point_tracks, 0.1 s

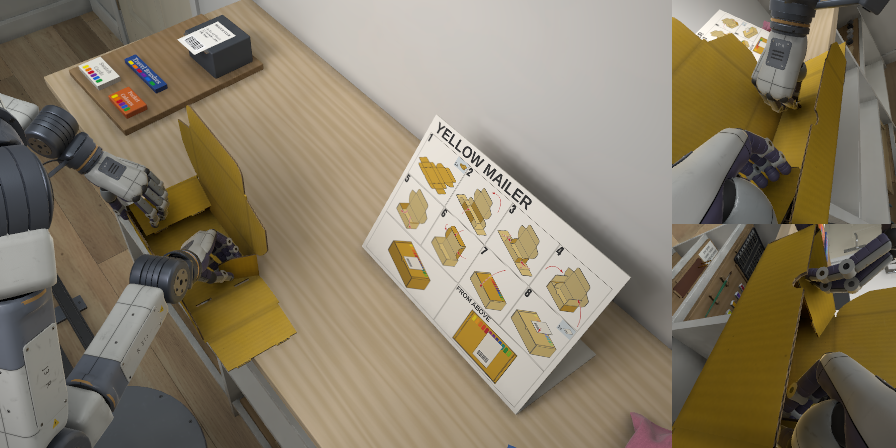R -204 86 1259, 56 36 74, -31 -74 59, 0, tips 14 34 123, 21 46 124, 4 45 124, -11 45 121, -26 48 109. L -370 -13 1293, 16 61 78, -94 -16 31, 52, tips 15 -11 124, 21 -78 125, 4 -79 125, -12 -79 122, -27 -81 109. Base. Camera 1907, 0 -64 -77
0: (176.6, 247.6, 1.170)
1: (225.5, 273.6, 1.253)
2: (223.2, 265.2, 1.265)
3: (0.014, 0.034, 0.123)
4: (0.021, 0.046, 0.124)
5: (0.004, 0.045, 0.124)
6: (-0.011, 0.045, 0.121)
7: (-0.026, 0.048, 0.109)
10: (114.1, 174.1, 1.199)
11: (124.0, 213.0, 1.304)
12: (156.3, 218.9, 1.282)
13: (0.015, -0.011, 0.124)
14: (0.021, -0.078, 0.125)
15: (0.004, -0.079, 0.125)
16: (-0.012, -0.079, 0.122)
17: (-0.027, -0.081, 0.109)
base: (0.000, 0.000, 0.000)

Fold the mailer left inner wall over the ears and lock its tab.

0: (176.6, 248.1, 1.172)
1: (225.1, 274.3, 1.255)
2: (222.8, 265.9, 1.267)
3: (0.018, 0.071, 0.105)
4: (0.018, 0.025, 0.112)
5: (0.006, 0.032, 0.116)
6: (-0.010, 0.040, 0.118)
7: (-0.027, 0.048, 0.109)
10: (128.0, 169.8, 1.209)
11: (136.4, 209.7, 1.311)
12: (160.7, 219.3, 1.288)
13: (0.015, -0.017, 0.124)
14: (0.021, -0.075, 0.125)
16: (-0.012, -0.075, 0.122)
17: (-0.027, -0.077, 0.109)
